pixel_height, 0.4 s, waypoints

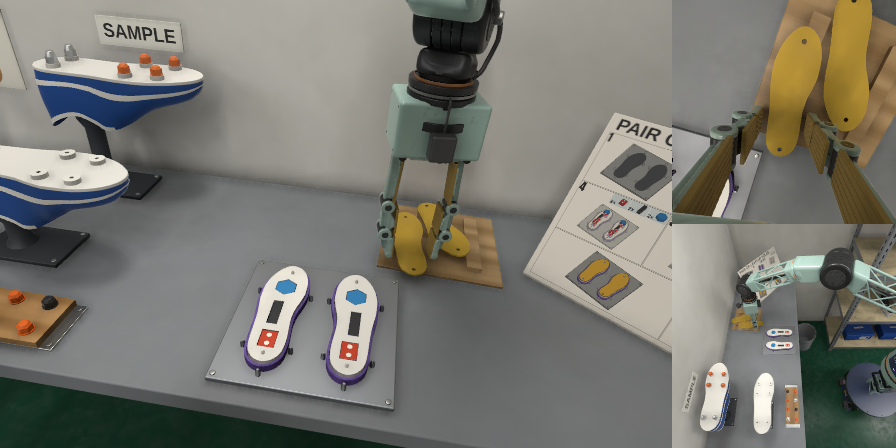R 150 413 570, 0 100 0, 100 0 3, 60. Camera 453, 4 56 83, 100 -7 0

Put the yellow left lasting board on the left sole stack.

R410241038500500500480
